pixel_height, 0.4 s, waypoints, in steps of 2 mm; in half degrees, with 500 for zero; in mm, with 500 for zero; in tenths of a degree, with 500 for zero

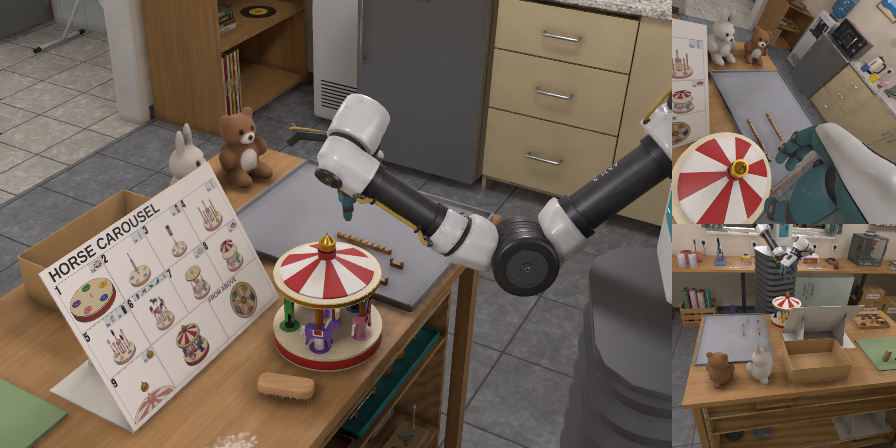R 18 758 1256, -1 100 0, 1 0 100, 39, tips 15 20 125, 24 74 125, 6 74 126, -10 40 66, -21 39 60. Base. Camera 1860, 0 54 84, 100 0 0

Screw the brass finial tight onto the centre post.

done
